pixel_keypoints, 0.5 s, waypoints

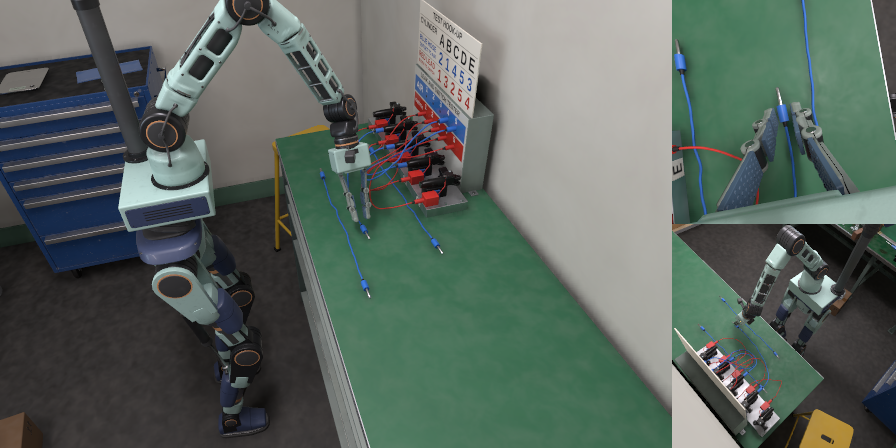R 65 -32 1362, 20 94 27, -94 26 -22, 21. Base. Camera 1772, -6 -77 -64

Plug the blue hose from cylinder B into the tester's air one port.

R519434519533493518519499518
